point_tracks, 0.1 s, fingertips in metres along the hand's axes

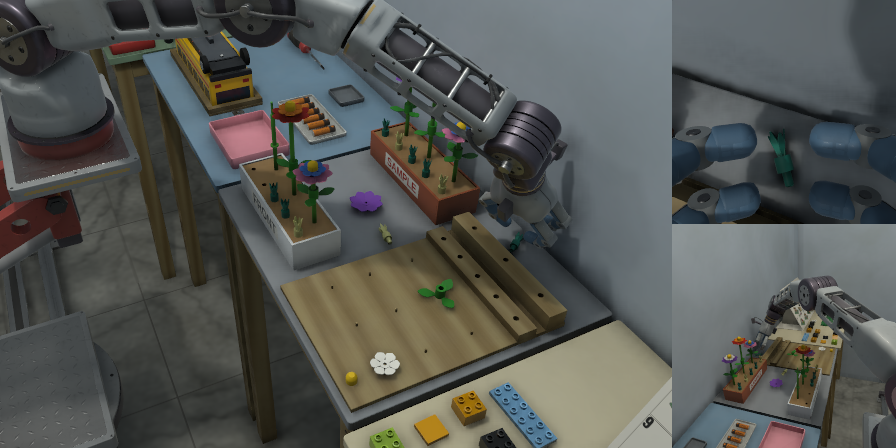R 304 -1 1065, 26 42 87, 70 53 -47, 27, tips 19 -21 131, 18 21 131, -18 22 130, -18 -22 130. Base. Camera 734, 0 -77 -64
0: (522.7, 187.3, 0.961)
1: (511.8, 214.4, 1.076)
2: (536.2, 229.9, 1.054)
3 thumb: (0.019, -0.021, 0.131)
4 index: (0.018, 0.021, 0.131)
5 middle: (-0.018, 0.022, 0.130)
6 ring: (-0.018, -0.022, 0.130)
base: (0.000, 0.000, 0.000)

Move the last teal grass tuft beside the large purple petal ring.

0: (521.3, 196.2, 0.979)
1: (510.7, 222.0, 1.094)
2: (534.6, 237.4, 1.072)
5 middle: (-0.018, 0.022, 0.131)
6 ring: (-0.018, -0.022, 0.131)
